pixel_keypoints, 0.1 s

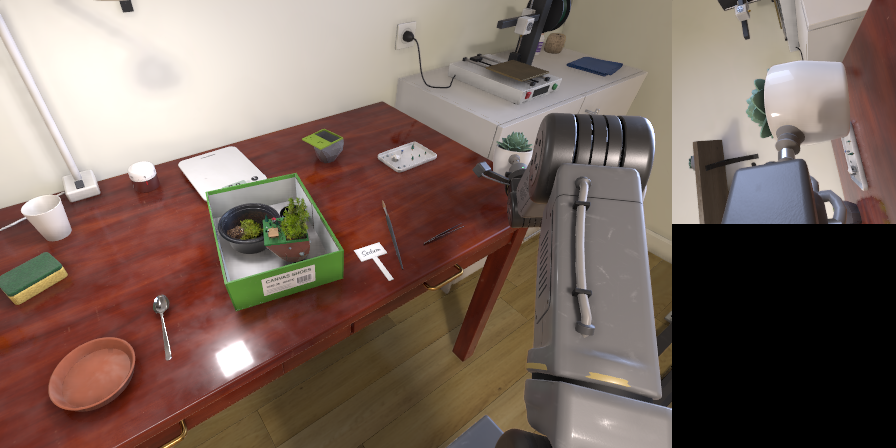R 413 -153 895, 20 -63 75, -1 77 64, 0. Base. Camera 582, 1 -76 -65

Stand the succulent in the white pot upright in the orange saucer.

R684443496677394496674406496 B500500500
